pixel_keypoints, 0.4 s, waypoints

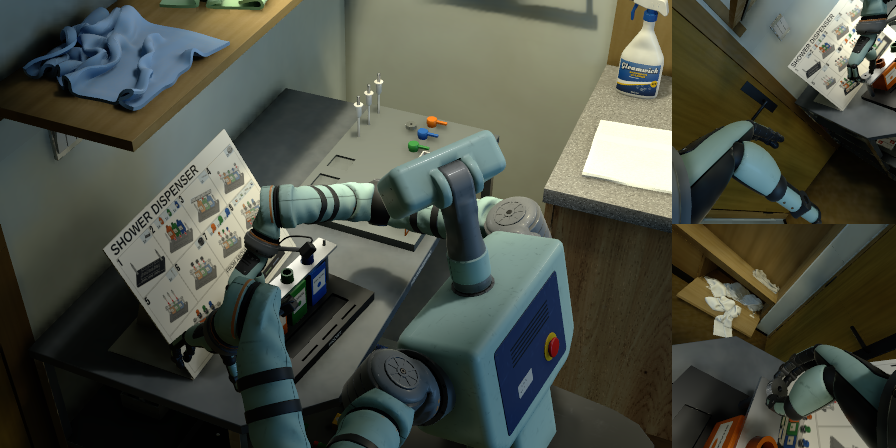R -159 156 1766, 3 79 61, -75 42 -51, 18, tips 13 25 104, 20 56 105, 6 57 105. L -177 210 1389, 2 79 61, 84 32 -45, 81, tips 13 10 103, 18 -89 104, 3 -90 105. Base. Camera 1329, -2 -79 -61

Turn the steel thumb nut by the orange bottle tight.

R405551500418629493405626506t500508498i499496499m499496499 L366626500 B500500500
